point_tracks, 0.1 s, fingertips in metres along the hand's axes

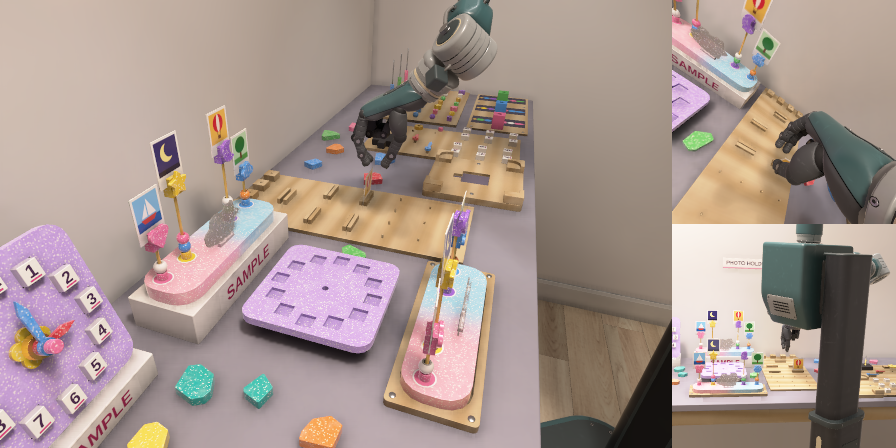R 70 -113 783, -8 85 53, -93 -25 26, 16, tips 15 31 124, 24 62 125, 7 62 125, -10 40 66, -22 40 59. Base. Camera 1255, 1 -85 -52
0: (385.3, 88.1, 0.720)
1: (385.6, 159.9, 0.778)
2: (365.8, 155.6, 0.788)
3 thumb: (0.015, 0.031, 0.124)
4 index: (0.024, 0.062, 0.125)
5 middle: (0.007, 0.062, 0.125)
6 ring: (-0.010, 0.040, 0.066)
7 little: (-0.022, 0.040, 0.059)
base: (0.000, 0.000, 0.000)

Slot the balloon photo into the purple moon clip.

0: (379.5, 91.2, 0.762)
1: (380.1, 159.2, 0.820)
2: (361.4, 155.1, 0.829)
6 ring: (-0.010, 0.041, 0.065)
7 little: (-0.021, 0.040, 0.059)
